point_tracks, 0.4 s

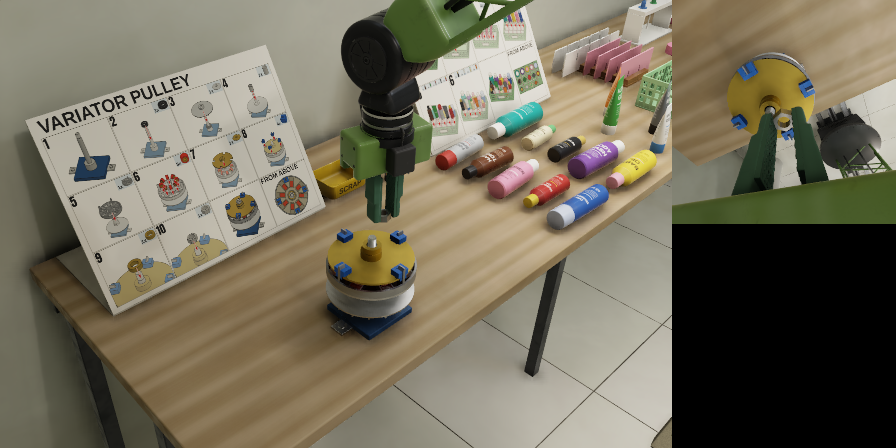R 64 -8 942, 0 82 58, 88 -28 39, 18. Base. Camera 1495, 0 -82 -58
0: (385.3, 139.6, 0.873)
1: (369.9, 221.0, 0.934)
2: (393.6, 213.4, 0.949)
base: (0.000, 0.000, 0.000)

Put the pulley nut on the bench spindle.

0: (373.4, 155.5, 0.869)
1: (362.0, 235.7, 0.932)
2: (379.6, 228.8, 0.945)
